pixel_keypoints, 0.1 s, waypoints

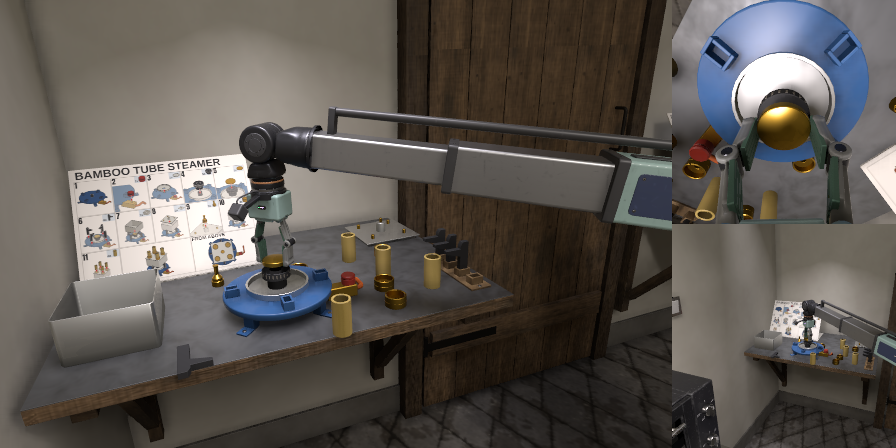R -123 65 859, 5 95 31, -90 -10 43, 51. Base. Camera 430, -5 -95 -31

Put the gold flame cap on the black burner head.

R433462501451550503426544498 B500500500
